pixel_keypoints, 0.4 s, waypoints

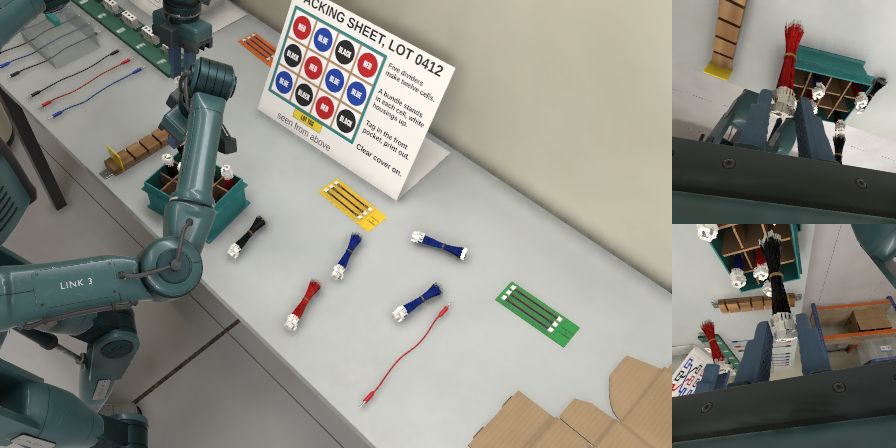R -279 -158 1255, -42 30 86, -57 65 -51, 24. L -302 -292 1379, -14 76 63, 82 44 -35, 24. Base. Camera 1132, 0 -62 -78

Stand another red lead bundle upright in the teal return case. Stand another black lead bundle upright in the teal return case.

R352343529333360520320375524 L346192499353282501339273499 B500500500
